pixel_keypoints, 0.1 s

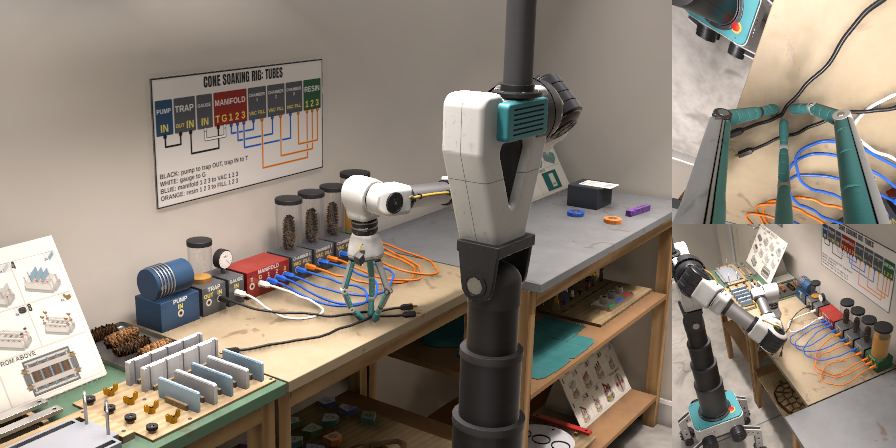R 76 210 2145, 6 95 32, -75 -17 64, 19, tips 0 -16 200, 14 8 199, -14 8 200. Base. Camera 1634, 0 -96 -26

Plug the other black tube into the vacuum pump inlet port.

R528555497539631496523624498t500499500i500500500m500501500 B500500500
